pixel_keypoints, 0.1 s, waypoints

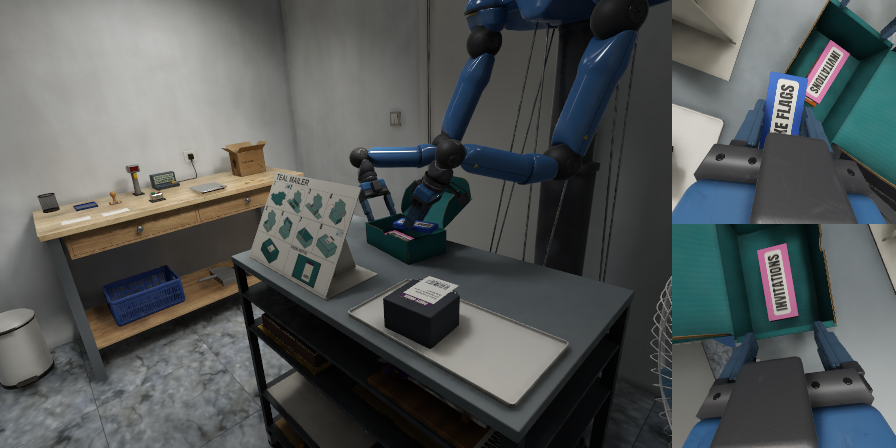R 159 -31 1319, 33 93 -18, -88 23 -41, 82. L 226 -10 1096, -29 75 59, 64 -31 71, 52. Base. Camera 500, -9 -94 -33

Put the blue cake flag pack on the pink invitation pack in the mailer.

R534444501558484504532496501 L580440573576482567560488591 B500500500
